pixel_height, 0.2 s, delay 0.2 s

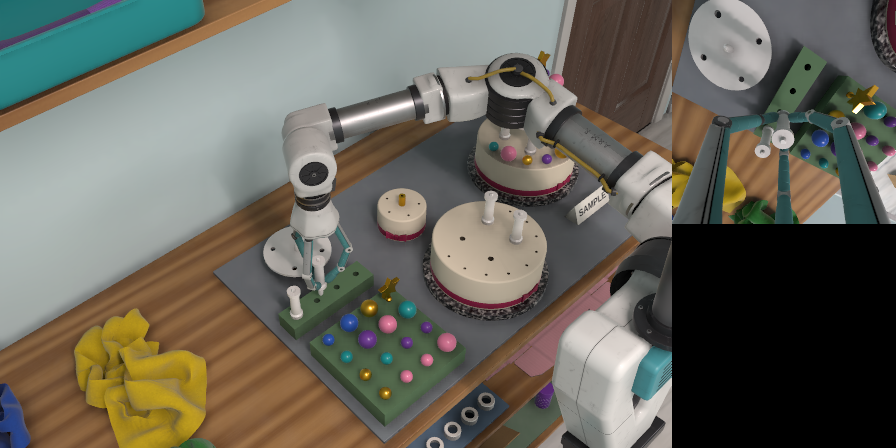R -76 1053 904, 0 100 0, 66 0 -75, 14, tips 0 -15 199, 11 7 199, -11 6 199. Camera 1158, -3 71 70, 100 4 0

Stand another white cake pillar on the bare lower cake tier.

R364261133500517499486t500505498i494496498m506496498
